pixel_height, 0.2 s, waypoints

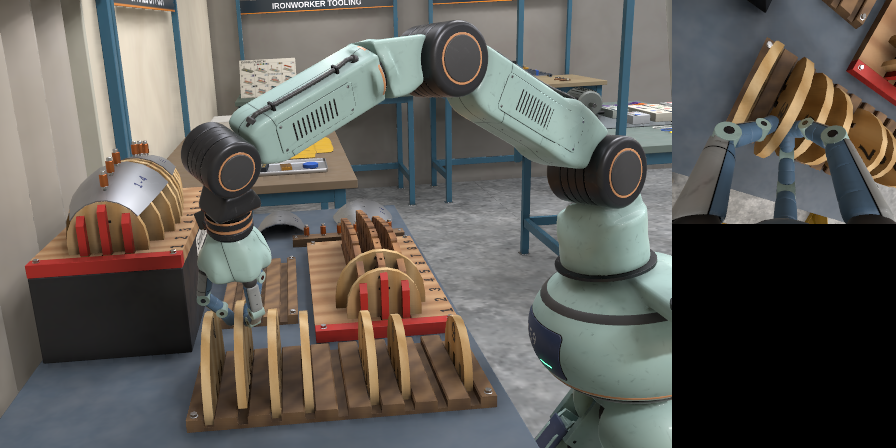R -151 389 900, -2 94 33, 100 0 7, 5, tips 0 -15 145, 5 7 143, -5 7 143. Base. Camera 517, -1 28 96, 100 5 0

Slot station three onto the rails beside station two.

R239245220500500500524t500530479i472480473m528480472 B499500500
